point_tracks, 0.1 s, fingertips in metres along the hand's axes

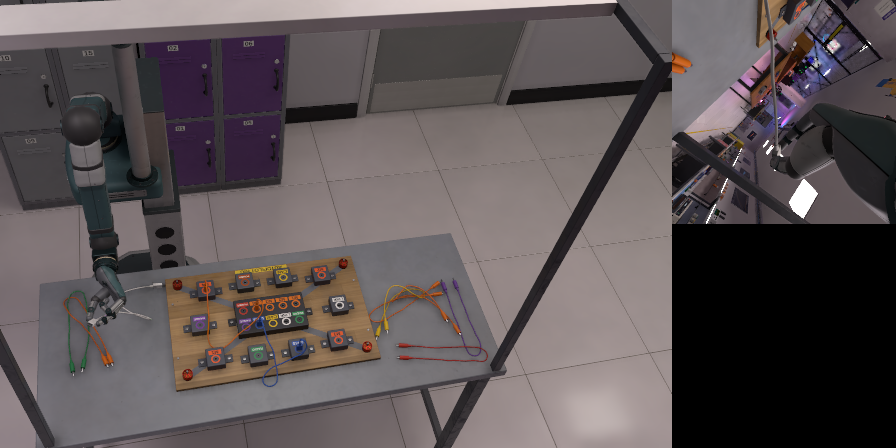R -619 245 1864, -41 71 -57, 91 37 -18, 4, tips 14 34 124, 16 61 125, 7 45 63. Base. Camera 1846, 10 -63 -77
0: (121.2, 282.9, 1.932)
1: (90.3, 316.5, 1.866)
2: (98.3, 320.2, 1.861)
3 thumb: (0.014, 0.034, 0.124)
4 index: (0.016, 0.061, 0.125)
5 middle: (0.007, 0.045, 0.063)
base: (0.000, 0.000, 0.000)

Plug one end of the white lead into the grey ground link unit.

0: (125.5, 274.5, 1.928)
1: (95.3, 304.3, 1.846)
2: (102.1, 307.3, 1.842)
3 thumb: (0.015, 0.045, 0.120)
4 index: (0.018, 0.049, 0.121)
